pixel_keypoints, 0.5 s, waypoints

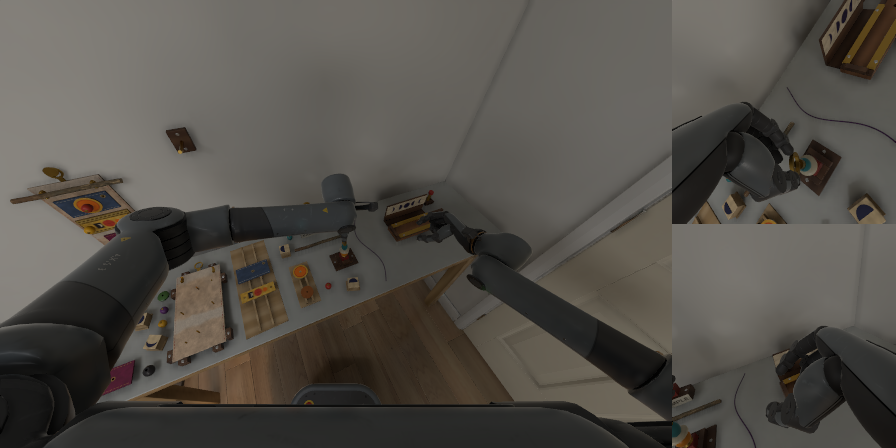R 261 19 677, -68 24 69, 29 -78 56, 21, tips 16 20 123, 26 72 125, 6 44 75, -13 40 66. L 26 32 721, 1 84 53, -3 54 -84, 20, tips 17 -28 124, 25 -65 124, 6 -65 125, -13 -40 66. Base. Head 0 50. Camera 730, 0 -64 -77

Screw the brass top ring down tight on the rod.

R627493501584518496585498504t500500500i500500500m500500500r500500500 L497473502513521515501514511t500500500i500500500m500499499r500500499 B500500500 E501499
